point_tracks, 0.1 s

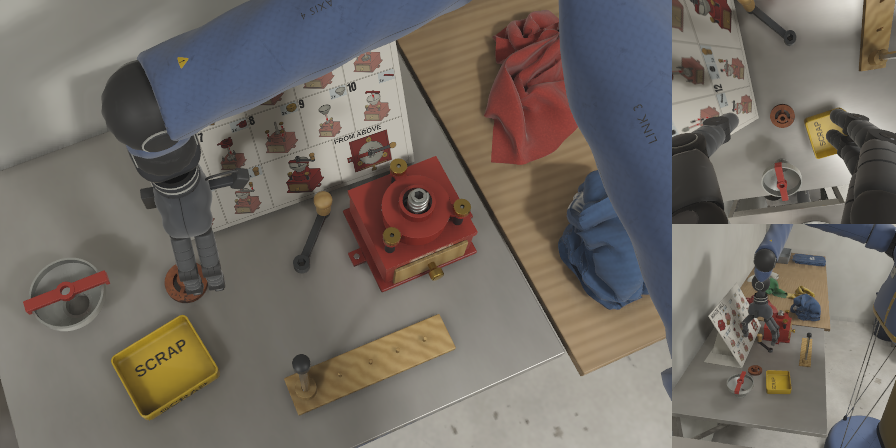R -191 18 1134, 1 42 91, 18 89 -41, 121, tips 0 -72 177, 15 71 178, -15 71 178. Base. Camera 1213, -1 -40 -92
0: (184.1, 197.8, 1.025)
1: (193.9, 191.8, 1.163)
2: (205.2, 281.5, 1.105)
3: (0.000, -0.072, 0.177)
4: (0.015, 0.071, 0.178)
5: (-0.015, 0.071, 0.178)
base: (0.000, 0.000, 0.000)

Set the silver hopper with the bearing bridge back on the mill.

0: (144.8, 210.5, 1.028)
1: (156.0, 202.8, 1.166)
2: (170.9, 292.1, 1.110)
3: (0.000, -0.073, 0.177)
5: (-0.015, 0.071, 0.179)
